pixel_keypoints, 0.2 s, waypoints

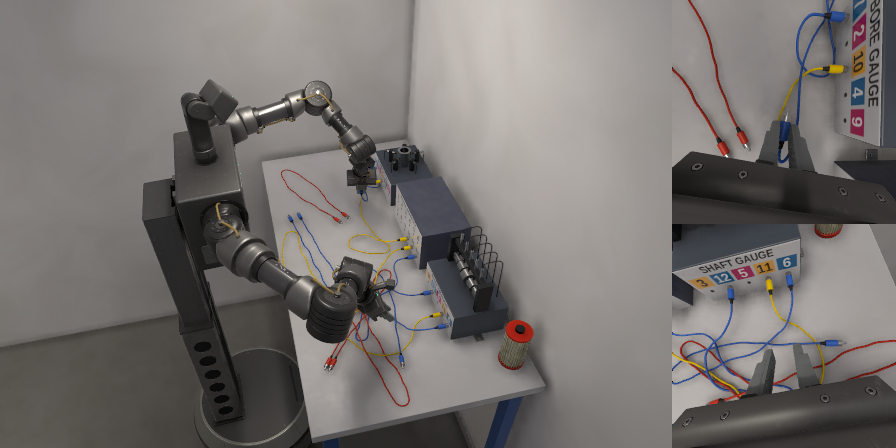R 159 272 1610, 56 51 65, 24 65 -72, 26. L 100 -134 2096, 3 45 89, 100 -4 -2, 13. Base. Camera 1413, -4 -74 -67

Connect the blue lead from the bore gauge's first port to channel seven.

R530607500549623500553641500 L524431495530456493525455495 B500500500
